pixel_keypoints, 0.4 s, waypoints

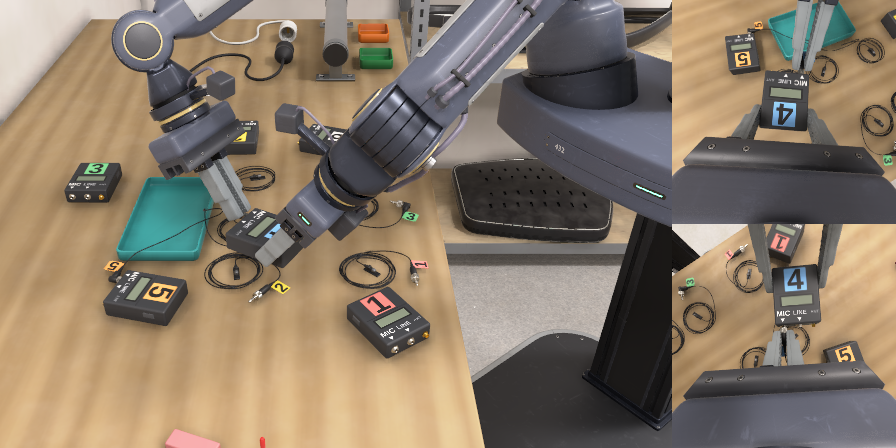R -125 -22 876, 44 85 30, -48 51 -71, 7. L -61 17 829, -53 47 70, 49 -51 71, 64. Camera 586, 0 -81 -58

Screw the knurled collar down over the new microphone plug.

R352346501409461507390486495 L502443499464495495430544504
